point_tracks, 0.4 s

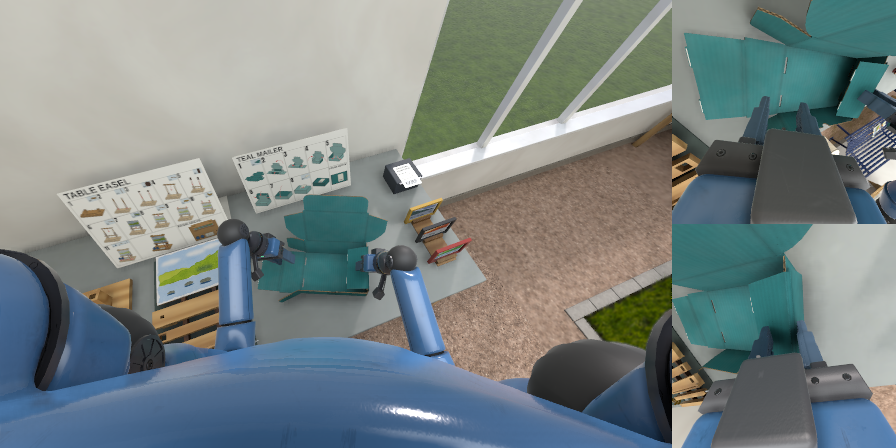R 96 143 853, -31 23 92, 95 13 29, 37. L -164 115 830, 43 41 81, 90 -15 -41, 40. Base. Camera 887, 0 -50 -86
0: (380.9, 262.6, 0.742)
1: (355.9, 265.2, 0.845)
2: (371.5, 266.6, 0.861)
10: (259.6, 246.0, 0.733)
11: (292.0, 257.4, 0.817)
12: (276.9, 259.2, 0.842)
base: (0.000, 0.000, 0.000)

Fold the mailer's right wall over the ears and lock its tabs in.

0: (380.7, 262.6, 0.744)
1: (356.0, 265.3, 0.846)
2: (371.3, 266.7, 0.862)
10: (243.0, 226.0, 0.796)
11: (275.4, 238.0, 0.873)
12: (271.7, 239.2, 0.885)
